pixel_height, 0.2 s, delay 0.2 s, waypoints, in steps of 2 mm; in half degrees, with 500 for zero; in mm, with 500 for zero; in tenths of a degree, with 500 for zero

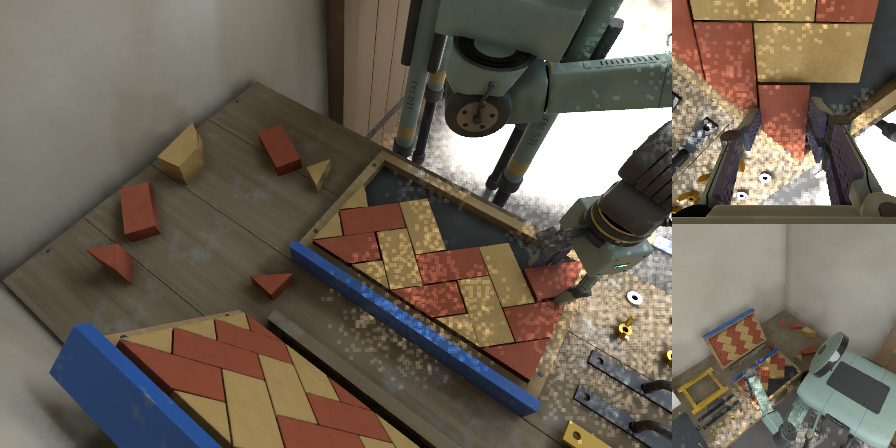R 321 544 253, -1 100 0, -16 0 99, 50. Base. Camera 1454, -1 84 54, 100 1 0

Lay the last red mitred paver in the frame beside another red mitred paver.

R556276455500500500514 B501499500
